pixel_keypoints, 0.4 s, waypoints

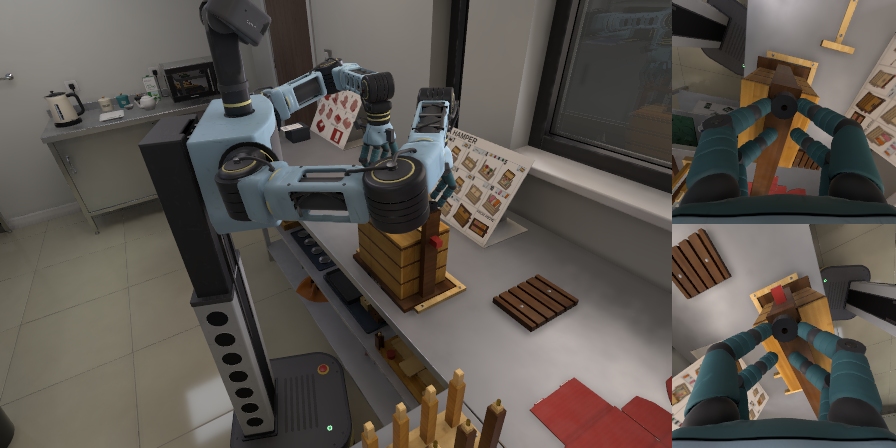R 221 -59 886, 9 83 54, -99 12 -3, 22, tips 18 -18 131, 19 20 131, -19 13 129, -19 -15 129. L 122 -153 1048, 9 83 55, 77 -41 50, 22, tips 19 19 131, 19 -19 131, -19 -15 129, -19 15 129. Base. Camera 753, -9 -84 -54

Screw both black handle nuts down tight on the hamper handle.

R601390495603464486593460504t500509497i500486496m500493498r500507497 L536355497543418486533419508t500489496i500516494m500510496r500490496 B500500500
